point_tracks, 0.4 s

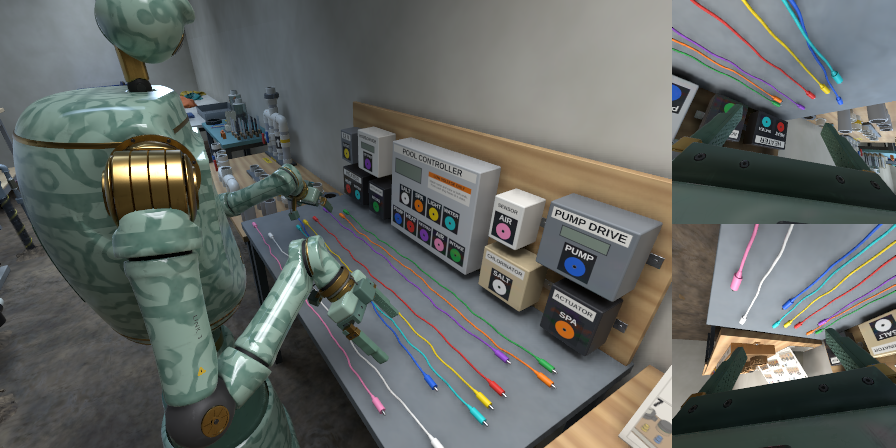R 97 209 679, 70 70 14, 30 -46 84, 110. L -74 -64 1205, 34 31 89, -89 -21 41, 110. Base. Camera 655, -6 -88 -48
0: (341.9, 289.4, 0.663)
1: (378.7, 357.5, 0.625)
2: (390.8, 308.8, 0.734)
10: (298.4, 190.7, 1.098)
11: (297.4, 201.0, 1.231)
12: (330.2, 208.0, 1.178)
base: (0.000, 0.000, 0.000)

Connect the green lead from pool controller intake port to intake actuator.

0: (342.0, 289.4, 0.663)
1: (378.8, 357.6, 0.625)
2: (390.9, 308.9, 0.734)
10: (298.4, 190.8, 1.098)
11: (297.4, 201.0, 1.231)
12: (330.2, 208.0, 1.178)
base: (0.053, -0.001, 0.050)
